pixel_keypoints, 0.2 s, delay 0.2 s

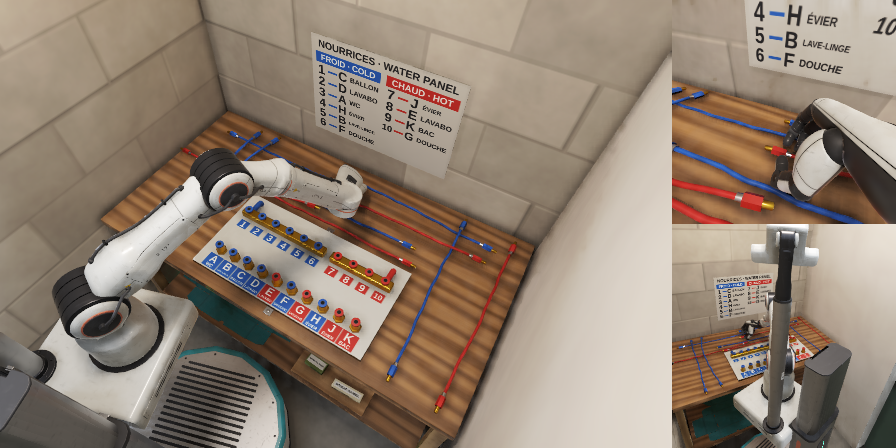R -20 -111 1473, -37 26 89, 52 -74 43, 9, tips 24 45 154, 25 89 156, 9 62 106, -14 57 94, -30 56 85. Base. Camera 1124, 0 -59 -80

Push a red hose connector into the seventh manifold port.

R507432500492453502494447499t500505500i501495500m500500500r500500500l500500500 B500500500
